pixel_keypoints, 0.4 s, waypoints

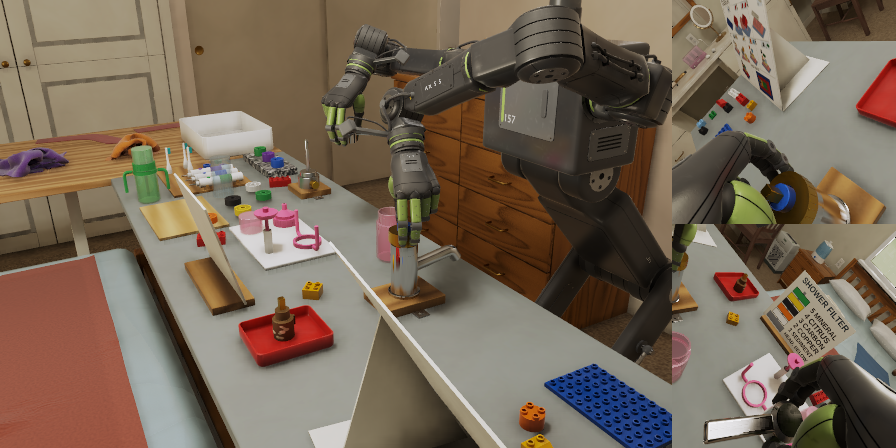R 26 -191 1344, 3 93 37, -66 30 -69, 30, tips 15 23 124, 24 68 125, 6 68 125, -10 43 56, -22 42 50. L 119 14 1053, 4 93 37, -9 -36 93, 45, tips 15 -16 125, 24 -76 125, 6 -76 125, -10 -40 59, -21 -40 54. Base. Camera 546, -4 -93 -37

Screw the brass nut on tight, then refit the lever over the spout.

R509289500516368496505372504t503528491i498487496m500486494r500500500l501499501 L566413499575504488559517513t504455484i497524494m500522493r500500499l500499498 B500500500
